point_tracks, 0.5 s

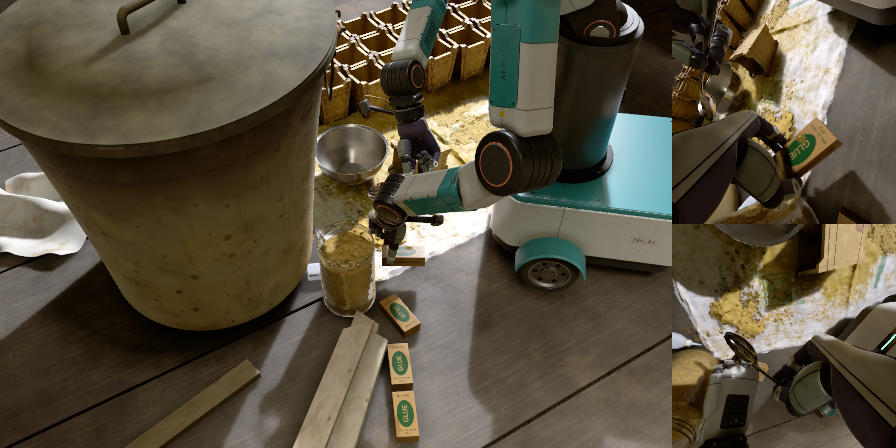R 158 -83 1469, -7 96 -26, 46 26 85, 0, tips 15 41 121, 24 54 121, 6 55 122, -8 29 64, -17 31 56. L 117 61 1505, -9 85 52, -5 52 -85, 36, tips 15 -19 122, 24 -71 123, 6 -71 122, -8 -28 65, -16 -31 57. Camera 1204, -4 -69 -72
0: (412.5, 130.7, 1.500)
1: (408.6, 182.2, 1.460)
2: (412.1, 185.1, 1.477)
3: (0.015, 0.041, 0.121)
4: (0.024, 0.054, 0.121)
5: (0.006, 0.055, 0.122)
6: (-0.008, 0.029, 0.064)
7: (-0.017, 0.031, 0.056)
10: (396.8, 203.2, 1.443)
11: (389.5, 258.7, 1.481)
12: (389.1, 244.1, 1.529)
13: (0.015, -0.019, 0.122)
14: (0.024, -0.071, 0.123)
15: (0.006, -0.071, 0.122)
16: (-0.008, -0.028, 0.065)
17: (-0.016, -0.031, 0.057)

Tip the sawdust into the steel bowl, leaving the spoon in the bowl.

0: (418.6, 149.0, 1.563)
1: (411.7, 202.3, 1.558)
2: (413.8, 202.5, 1.577)
3: (0.017, 0.050, 0.118)
4: (0.022, 0.049, 0.119)
5: (0.006, 0.051, 0.120)
6: (-0.008, 0.029, 0.063)
7: (-0.017, 0.031, 0.057)
10: (361.9, 192.7, 1.496)
11: (353.5, 246.9, 1.525)
12: (355.3, 239.0, 1.564)
13: (0.016, -0.030, 0.119)
14: (0.023, -0.063, 0.122)
15: (0.006, -0.067, 0.121)
16: (-0.008, -0.028, 0.063)
